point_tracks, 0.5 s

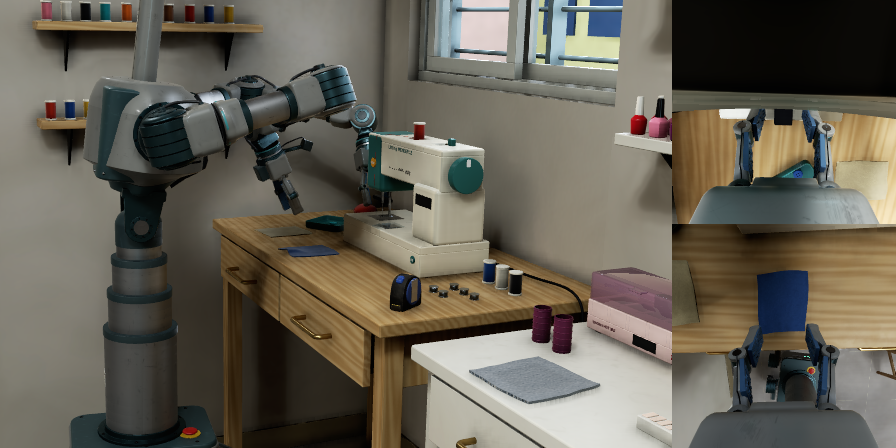R -106 -43 2339, 35 87 35, 41 19 -89, 54. L 106 -62 2499, 15 97 -21, -91 6 -40, 46. Camera 556, 2 -98 -20
0: (271.9, 160.6, 2.297)
1: (285.1, 202.5, 2.372)
2: (296.6, 207.8, 2.306)
10: (368.8, 154.1, 2.523)
11: (364.8, 199.3, 2.485)
12: (388.0, 198.1, 2.512)

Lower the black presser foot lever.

0: (272.0, 160.5, 2.297)
1: (285.1, 202.4, 2.372)
2: (296.6, 207.8, 2.306)
10: (366.0, 142.1, 2.532)
11: (361.9, 187.0, 2.493)
12: (385.0, 185.9, 2.520)
